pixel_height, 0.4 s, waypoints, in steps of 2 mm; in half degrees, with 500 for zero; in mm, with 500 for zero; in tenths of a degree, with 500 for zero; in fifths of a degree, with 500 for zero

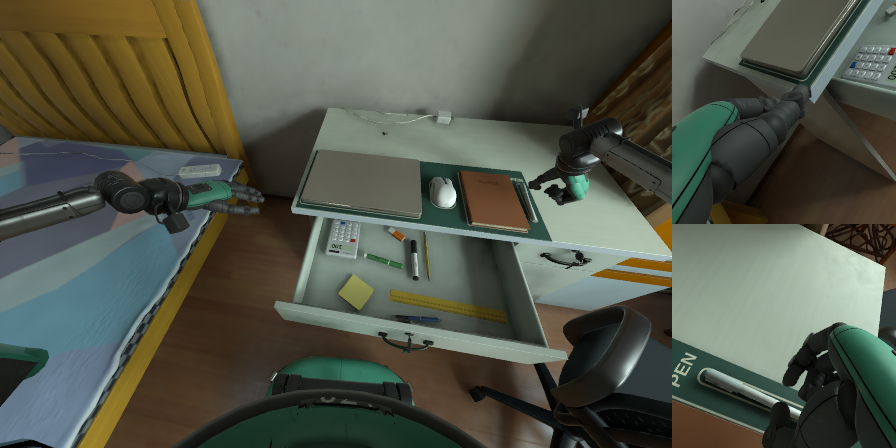R 560 460 437, -14 94 30, 95 21 -22, 7, tips 18 31 107, 18 63 108, 7 43 74, -10 40 64, -21 39 58. L -257 442 339, 6 100 7, -62 10 -78, 27, tips 69 -87 87, 32 -125 114, 6 -134 119, -20 -126 113, -44 -106 98. Base. Head 4 46. Camera 1261, -1 81 58, 100 1 0

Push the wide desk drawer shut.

R539205401508479484501t500500500i500500500m500500500r500500501l501500501 L234217410500500500501t500500500i501497496m500500500r500500500l500500500 B500500500
